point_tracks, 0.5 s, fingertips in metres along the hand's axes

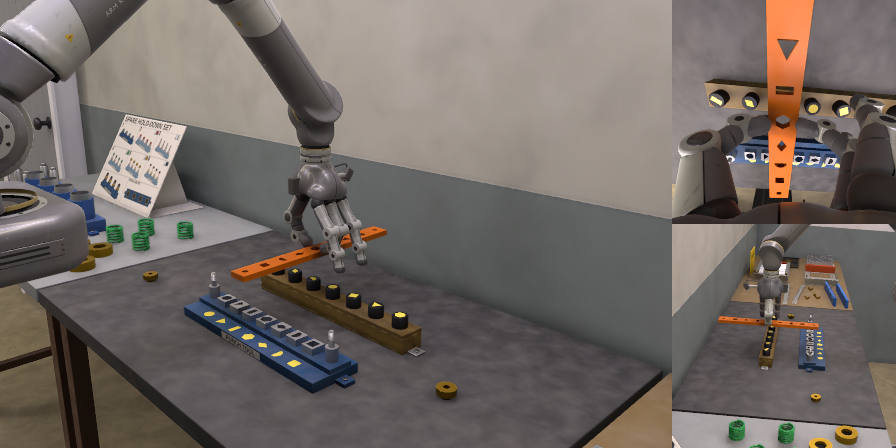R -39 48 1270, 0 96 28, 70 20 -68, 30, tips 0 -29 160, 30 94 176, 0 25 162, -30 94 176. Camera 1382, 0 -96 -29
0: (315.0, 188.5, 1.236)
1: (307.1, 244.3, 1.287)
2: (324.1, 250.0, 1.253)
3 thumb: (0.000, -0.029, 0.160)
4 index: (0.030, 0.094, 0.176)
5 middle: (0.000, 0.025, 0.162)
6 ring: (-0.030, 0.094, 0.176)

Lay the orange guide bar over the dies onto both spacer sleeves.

0: (301.9, 186.3, 1.194)
1: (294.9, 245.9, 1.234)
2: (311.1, 248.2, 1.220)
3 thumb: (0.000, -0.009, 0.148)
5 middle: (0.000, -0.006, 0.142)
